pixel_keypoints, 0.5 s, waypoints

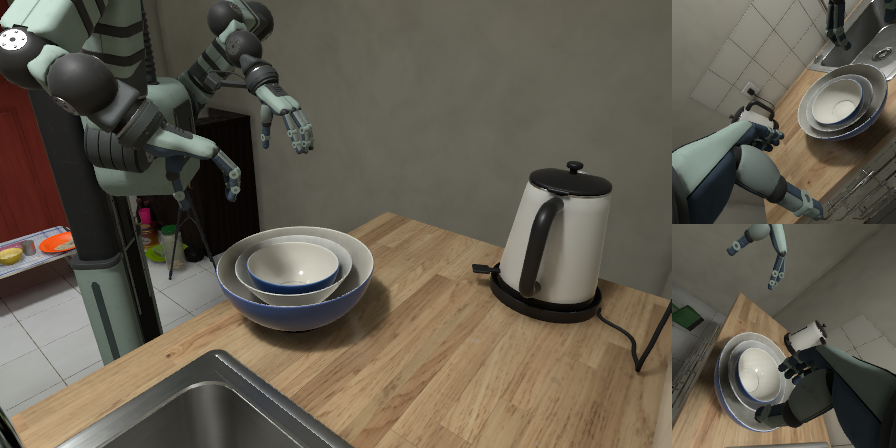R -186 -40 607, 14 88 46, 93 -28 26, 51, tips 12 7 105, 18 71 106, 3 71 105, -11 71 102. L -102 -150 806, 5 93 37, -76 -20 62, 81, tips 12 11 103, 18 -89 104, 4 -89 105, -11 -90 102. Camera 443, 0 -90 -43

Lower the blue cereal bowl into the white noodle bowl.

R333312481323452477395428488t500483498i500518499m500519500r500519500 L441286499430381497464386502t500499500i500500500m500500500r500500500
